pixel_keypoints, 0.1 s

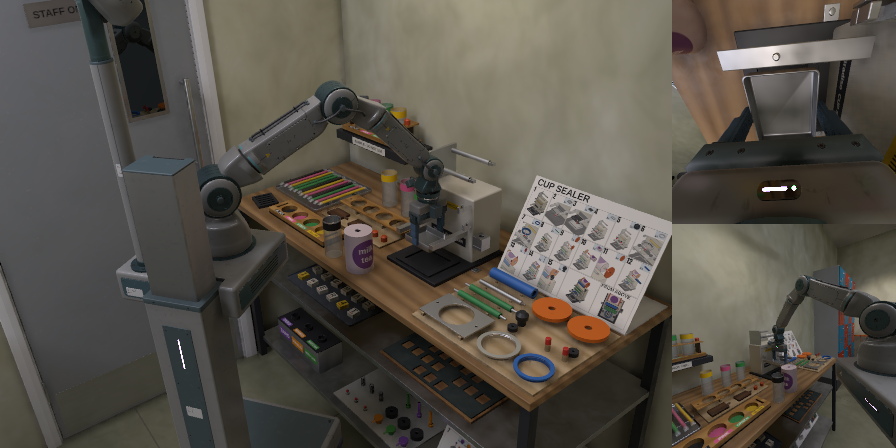R 277 36 1915, 6 89 45, 81 -30 49, 89. Base. Camera 1785, -7 -89 -46

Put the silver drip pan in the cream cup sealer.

R590479509578540510602525507 B500500500
